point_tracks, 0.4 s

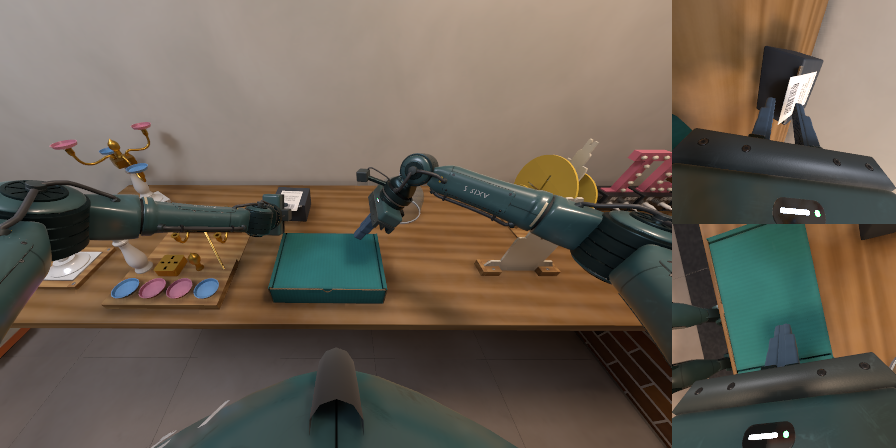R 61 25 567, -51 64 58, 3 -66 75, 0. L -166 -43 716, 6 -17 98, 3 -99 -17, 26. Base. Head 0 41. Camera 525, 0 -75 -66
0: (389.7, 199.6, 0.497)
1: (359.1, 235.5, 0.559)
2: (358.7, 230.0, 0.574)
10: (270.0, 214.5, 0.598)
11: (283.0, 202.5, 0.712)
12: (283.2, 216.8, 0.719)
base: (0.000, 0.000, 0.000)
head: (0.001, 0.720)

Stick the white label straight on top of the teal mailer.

0: (389.7, 199.6, 0.497)
1: (359.1, 235.7, 0.559)
2: (358.7, 229.8, 0.575)
10: (271.9, 210.5, 0.613)
11: (284.3, 200.1, 0.727)
12: (284.5, 212.5, 0.734)
